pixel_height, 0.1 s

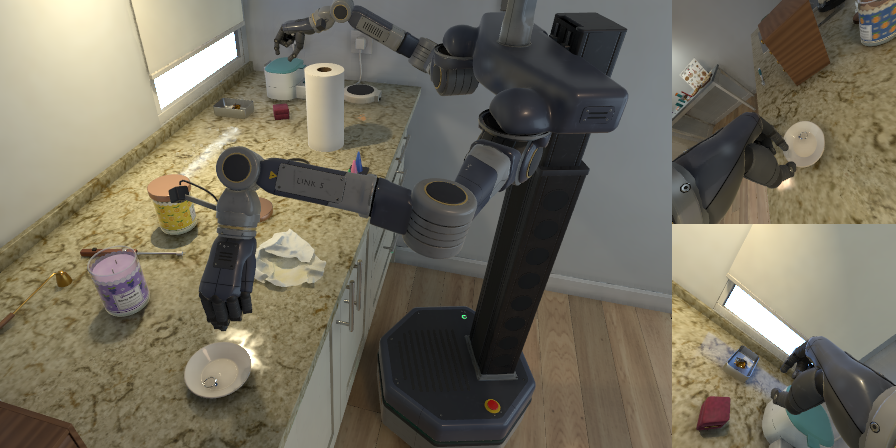R -170 478 1538, -40 91 9, -89 -41 20, 16, tips 15 25 124, 15 68 125, 6 44 74, -10 40 66, -21 39 60. L -180 573 511, 0 100 1, 19 -1 98, 10, tips 15 -29 124, 15 -64 126, 6 -43 74, -10 -40 66, -21 -39 60. Base. Camera 678, 0 61 80, 100 1 0

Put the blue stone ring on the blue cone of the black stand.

R283053199500500500501t500500500i500500500m500500500r500500500l500500499 L210345082499487500499t500500500i501499500m500499500r500500500l500499499
